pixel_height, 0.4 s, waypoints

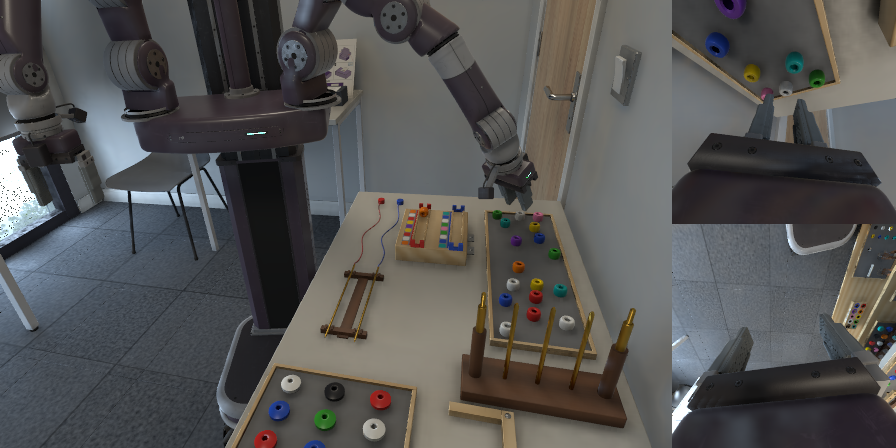R -534 316 739, 0 100 0, 100 0 -3, 94. L 376 456 863, 42 86 29, -56 0 83, 30. Base. Camera 519, -4 49 87, 100 8 0

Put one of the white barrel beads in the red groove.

R069195204500500500500 L518212027500500500500 B500500500
